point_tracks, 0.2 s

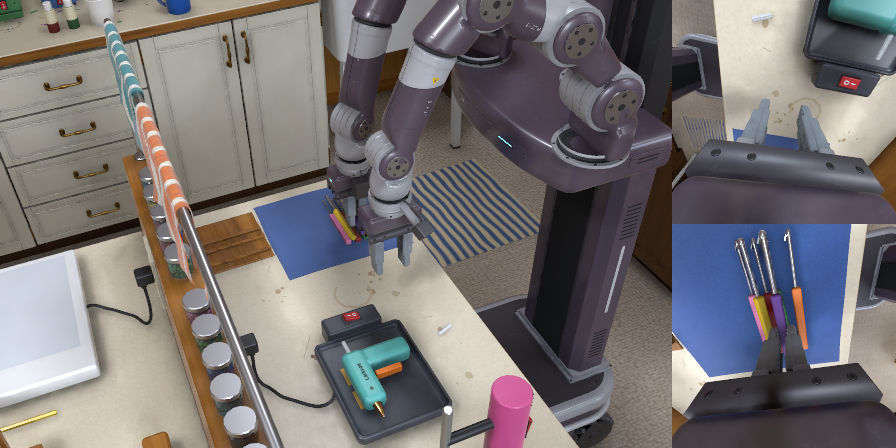R 39 -15 1486, 4 76 64, 93 -27 26, 11. L 95 64 1288, 5 76 64, -93 28 -25, 40. Base. Camera 1780, -4 -76 -64
0: (352.8, 166.8, 1.409)
1: (347.2, 217.5, 1.482)
2: (361.5, 213.3, 1.490)
10: (389.1, 206.1, 1.211)
11: (373.8, 264.9, 1.281)
12: (405.1, 254.7, 1.296)
base: (0.000, 0.000, 0.000)

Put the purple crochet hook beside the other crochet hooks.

0: (352.9, 167.3, 1.410)
1: (348.0, 217.8, 1.483)
2: (360.7, 214.0, 1.491)
10: (389.1, 206.0, 1.211)
11: (373.9, 264.8, 1.281)
12: (405.2, 254.6, 1.296)
